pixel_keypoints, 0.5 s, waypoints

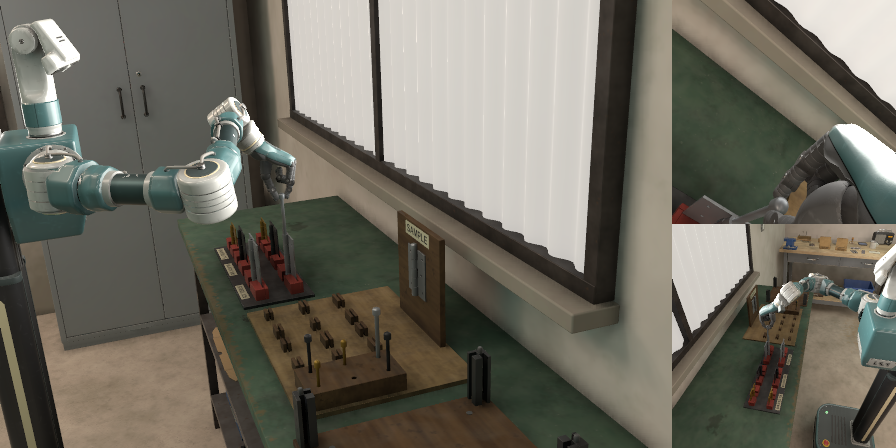R -129 -70 1688, 7 95 32, 95 -16 28, 2, tips 15 35 124, 16 59 125, 7 45 62, -10 43 55, -22 42 51. Base. Camera 1490, -6 -94 -33

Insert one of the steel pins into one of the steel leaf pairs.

R442403508443477508449476507t501514495i502486495m500500500r500500500l500500500 B500500500
